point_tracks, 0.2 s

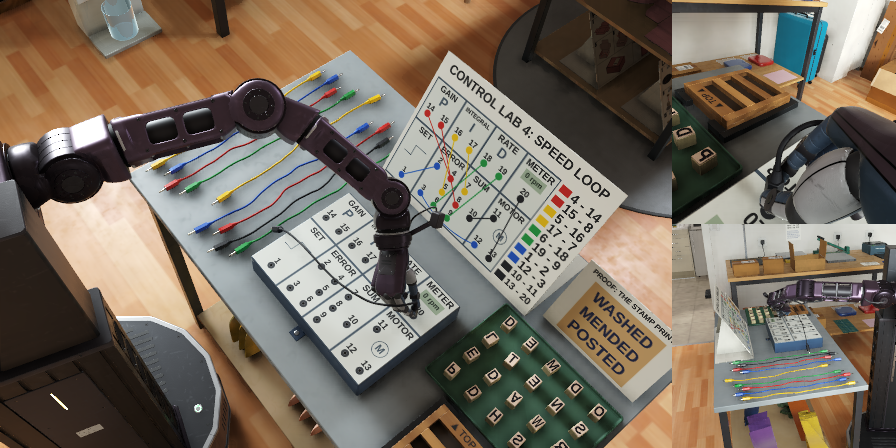R 134 146 1190, 44 70 57, -45 72 -53, 0, tips 14 31 104, 13 49 105, 6 38 54, -9 36 49, -18 34 44. Base. Camera 1170, 1 -53 -85
0: (384.4, 260.8, 1.122)
1: (414.3, 302.0, 1.195)
2: (409.8, 310.9, 1.184)
3: (0.014, 0.031, 0.104)
4: (0.013, 0.049, 0.105)
5: (0.006, 0.038, 0.054)
6: (-0.009, 0.036, 0.049)
7: (-0.018, 0.034, 0.044)
base: (0.000, 0.000, 0.000)

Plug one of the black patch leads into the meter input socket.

0: (387.7, 261.1, 1.124)
1: (414.5, 301.8, 1.201)
2: (409.9, 311.0, 1.190)
3: (0.019, 0.068, 0.080)
4: (0.022, 0.012, 0.079)
5: (0.006, 0.037, 0.054)
6: (-0.009, 0.036, 0.048)
